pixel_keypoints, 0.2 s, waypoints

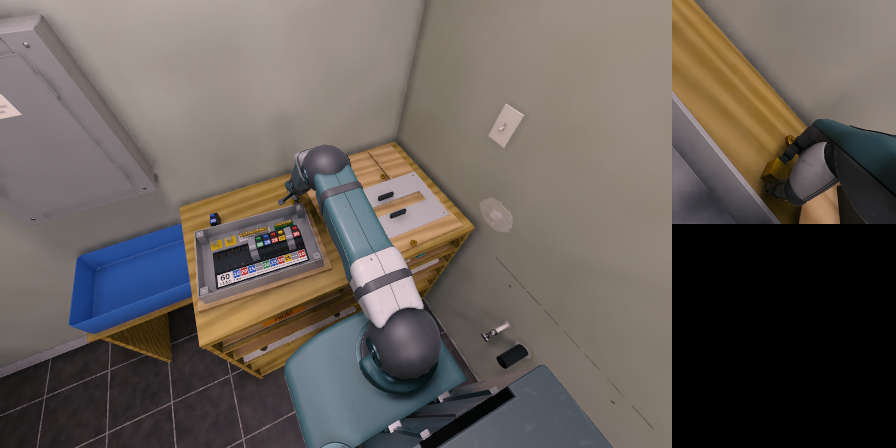R -169 -97 1117, 5 57 82, -46 -72 53, 11, tips 15 28 124, 16 65 125, 6 43 69. Base. Head -24 54. Camera 870, 0 -59 -81

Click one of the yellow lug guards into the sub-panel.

R454434502459467504458462498t500506499i501494499m500500498 B500500500 E500500
